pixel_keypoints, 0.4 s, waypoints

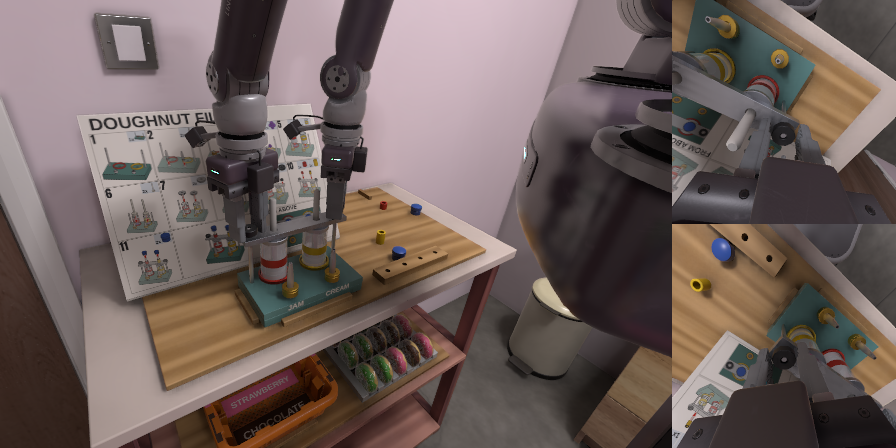R 0 -31 639, -7 87 49, -14 48 -87, 32. L -140 6 553, -7 87 49, -61 35 -71, 32. Base. Camera 438, 7 -87 -49

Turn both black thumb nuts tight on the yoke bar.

R504379500493465496506482504 L407397501408517493416493509 B501500500
